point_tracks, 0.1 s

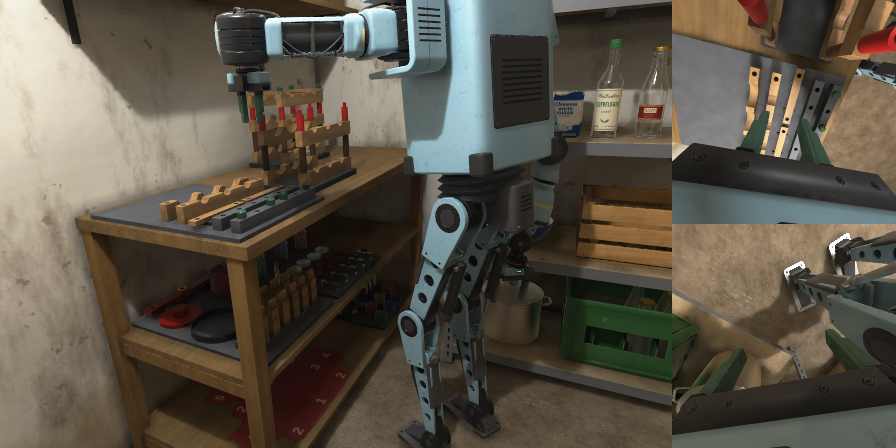R 591 253 1491, -10 96 28, -94 1 -35, 110. L -232 -294 1204, 4 94 32, 89 11 -45, 41. Base. Camera 1172, -4 -95 -32
0: (513.9, 264.2, 1.457)
1: (521.4, 295.3, 1.514)
2: (491.3, 297.9, 1.468)
10: (246.8, 71.9, 1.165)
11: (260.4, 117.5, 1.191)
12: (243.0, 117.5, 1.218)
base: (0.000, 0.000, 0.000)

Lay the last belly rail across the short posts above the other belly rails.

0: (513.9, 264.2, 1.458)
1: (521.3, 295.2, 1.514)
2: (491.3, 297.8, 1.468)
10: (232.8, 84.3, 1.157)
11: (246.6, 130.0, 1.183)
12: (229.4, 129.6, 1.210)
